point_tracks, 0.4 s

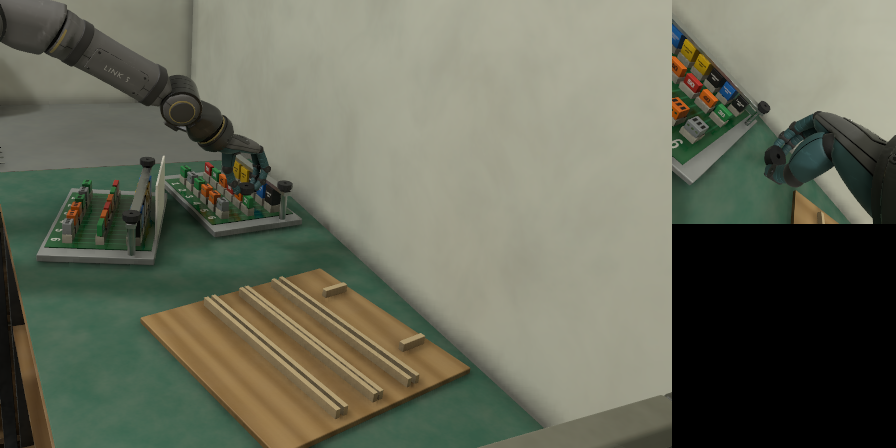R -158 -70 1305, 4 86 50, 83 -31 47, 22, tips 13 19 104, 20 55 105, 6 54 106. Base. Camera 590, 11 -91 -39
0: (239.1, 121.1, 1.245)
1: (235.6, 187.4, 1.295)
2: (256.6, 180.6, 1.315)
3: (0.013, 0.019, 0.104)
4: (0.020, 0.055, 0.105)
5: (0.006, 0.054, 0.106)
base: (0.000, 0.000, 0.000)

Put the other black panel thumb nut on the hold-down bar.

0: (242.9, 96.3, 1.348)
1: (243.0, 157.5, 1.402)
2: (255.8, 153.7, 1.414)
3: (0.014, 0.031, 0.101)
4: (0.019, 0.049, 0.104)
5: (0.005, 0.047, 0.104)
